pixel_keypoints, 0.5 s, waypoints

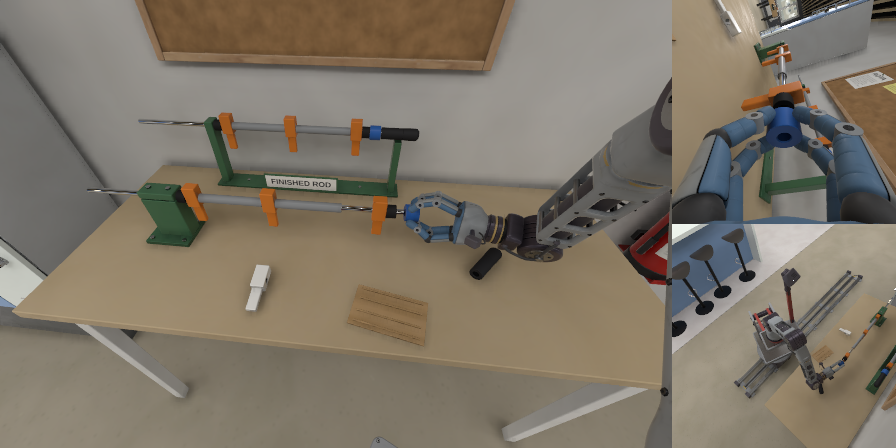R 181 -24 640, -93 -22 30, 4 -87 -49, 18, tips 19 -16 146, 18 17 146, -18 17 146, -18 -17 145. Base. Head 30 44. Camera 561, 0 -72 -69

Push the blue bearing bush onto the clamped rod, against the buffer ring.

R626499501570489495572476507t499515494i501474487m502477490r502523490 B500500500 E500500
